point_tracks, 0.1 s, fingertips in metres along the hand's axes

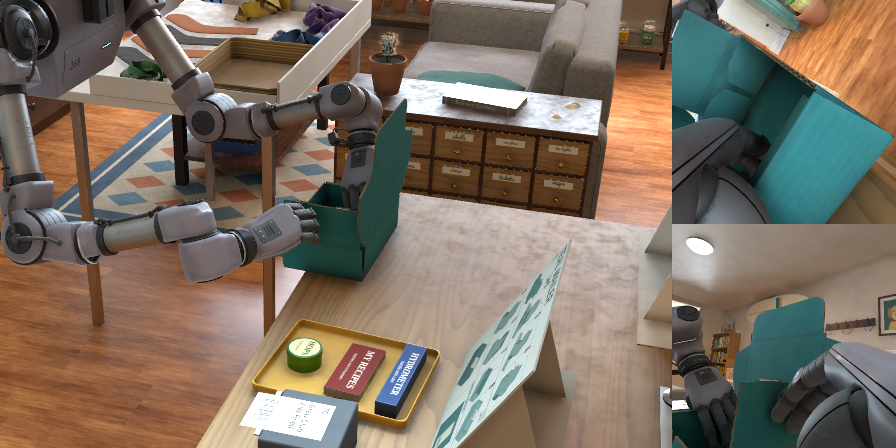R -78 10 1792, 32 15 94, 77 -62 -16, 31, tips 15 24 124, 23 70 125, 5 70 125, -13 71 122, -33 71 109. L 65 -17 2038, 34 88 32, 38 -44 81, 73, tips 15 -3 124, 24 -91 125, 5 -91 125, -15 -91 122, -37 -91 108. Base. Camera 1781, 2 -89 -46
0: (265.5, 217.9, 1.679)
1: (280.3, 237.2, 1.796)
2: (302.1, 219.4, 1.787)
3 thumb: (0.015, 0.024, 0.124)
4 index: (0.023, 0.070, 0.125)
5 middle: (0.005, 0.070, 0.125)
6 ring: (-0.013, 0.071, 0.122)
7 little: (-0.033, 0.071, 0.109)
10: (347.2, 161.5, 1.999)
11: (374.6, 205.0, 2.076)
12: (358.6, 224.8, 2.001)
13 thumb: (0.015, -0.003, 0.124)
14 index: (0.024, -0.091, 0.125)
15 middle: (0.005, -0.091, 0.125)
16 ring: (-0.015, -0.091, 0.122)
17 little: (-0.037, -0.091, 0.108)
base: (0.000, 0.000, 0.000)

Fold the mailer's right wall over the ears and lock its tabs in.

0: (273.4, 209.9, 1.688)
1: (288.8, 236.3, 1.800)
2: (308.1, 214.6, 1.797)
4 index: (0.022, 0.072, 0.126)
10: (345.4, 167.6, 2.002)
11: (373.2, 209.4, 2.082)
12: (357.3, 230.7, 2.007)
14 index: (0.024, -0.093, 0.126)
15 middle: (0.005, -0.091, 0.126)
16 ring: (-0.015, -0.090, 0.122)
17 little: (-0.038, -0.091, 0.108)
